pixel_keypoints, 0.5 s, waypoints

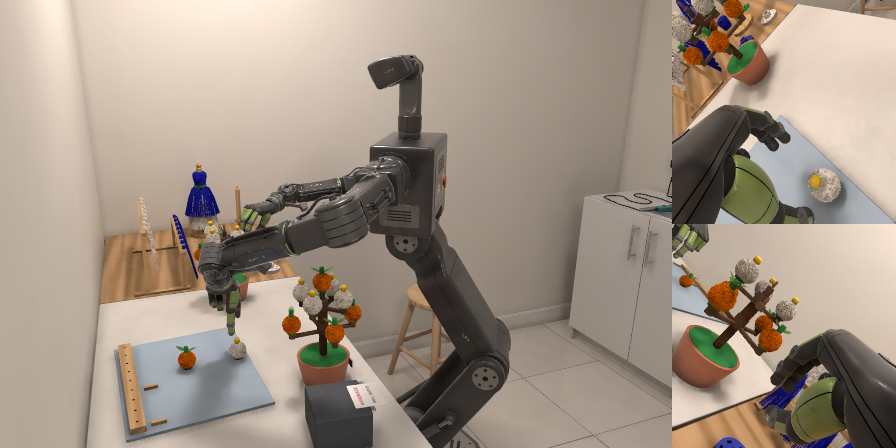R -285 35 1866, -42 88 -20, -41 -38 -83, 20, tips 15 29 124, 24 64 126, 7 65 125, -10 40 66, -22 39 60. L -246 231 1356, 1 95 30, 10 30 -95, 69, tips 16 -4 124, 24 -88 125, 6 -89 125, -10 -40 66, -21 -39 60. Base. Camera 721, -1 -96 -29

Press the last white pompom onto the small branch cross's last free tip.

R429467500415517498411512502i500499500m500500500r500500500l500500500 L393579496395663493399635498t500500500i500499500m500499500r500500500l500500500
